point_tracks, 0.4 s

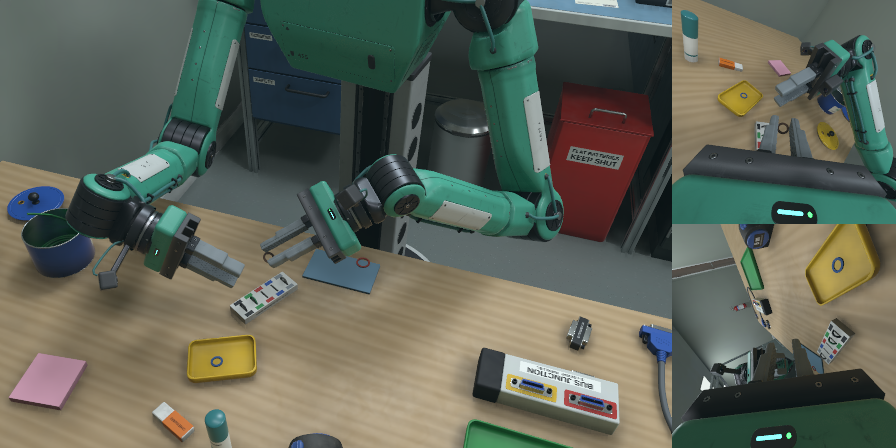R -153 72 855, 87 47 14, -40 53 75, 24. L -94 43 879, -88 48 6, -44 -83 34, 17. Camera 740, 2 -74 -67
0: (155.0, 234.3, 0.838)
1: (234.6, 265.3, 0.838)
2: (226.4, 279.3, 0.871)
10: (342.2, 213.4, 0.872)
11: (267.3, 241.4, 0.885)
12: (277.2, 262.4, 0.873)

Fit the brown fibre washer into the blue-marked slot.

0: (166.8, 228.6, 0.851)
1: (245.6, 256.9, 0.847)
2: (239.1, 269.8, 0.883)
10: (342.3, 213.2, 0.872)
11: (267.8, 242.1, 0.885)
12: (276.9, 261.5, 0.873)
